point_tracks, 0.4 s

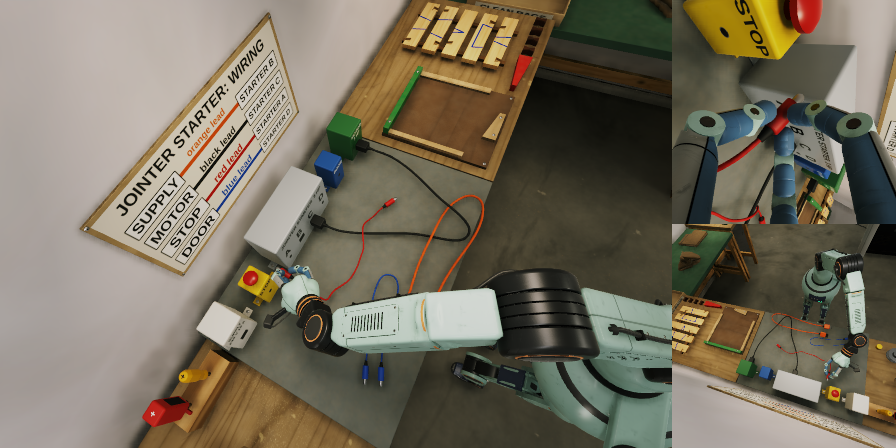R -128 133 803, -45 -30 84, 6 -95 -30, 14, tips 0 -16 147, 10 6 145, -14 8 146. Base. Camera 908, -11 -41 -91
0: (302.1, 297.7, 0.702)
1: (285.2, 280.2, 0.808)
2: (285.4, 268.5, 0.798)
3: (0.000, -0.016, 0.147)
4: (0.010, 0.006, 0.145)
5: (-0.014, 0.008, 0.146)
base: (0.000, 0.000, 0.000)

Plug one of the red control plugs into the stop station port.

0: (292.7, 293.5, 0.682)
1: (274.6, 268.3, 0.778)
2: (273.1, 262.0, 0.768)
3: (0.000, -0.013, 0.145)
4: (0.011, 0.006, 0.145)
5: (-0.012, 0.005, 0.145)
